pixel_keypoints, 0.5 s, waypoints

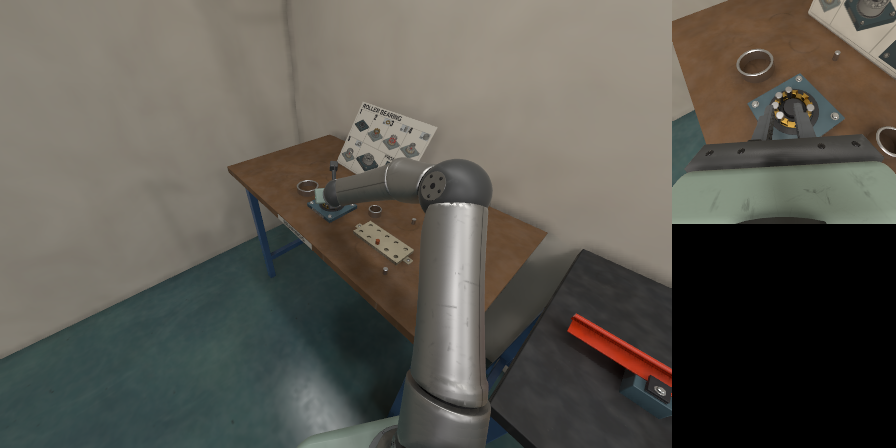R -25 -100 919, -14 -7 99, 99 -11 13, 28. Base. Head -10 40. Camera 592, 0 -77 -64

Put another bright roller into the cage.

R541496360530493385545493376 B500500500
